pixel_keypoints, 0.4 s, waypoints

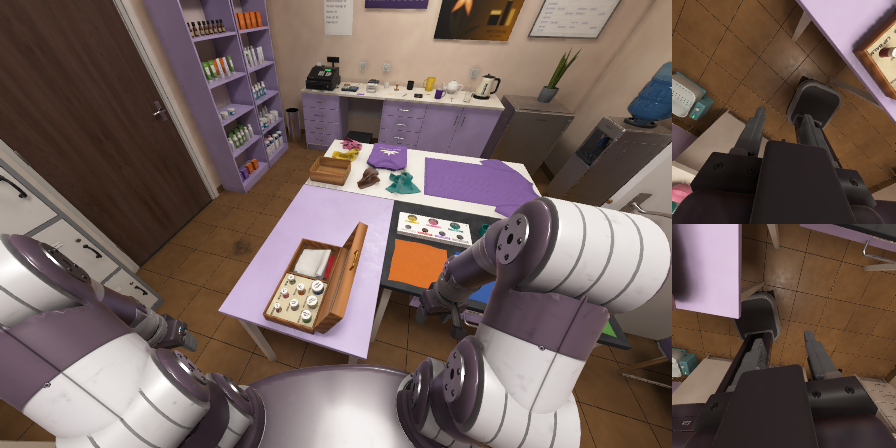R 265 260 622, 0 71 71, 100 -7 6, 56. L -404 322 580, -2 67 75, 97 -18 18, 51. Base. Camera 1673, 0 -71 -71

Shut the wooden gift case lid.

R608607500580640500607636500 L357614535391634533367638546 B500500500
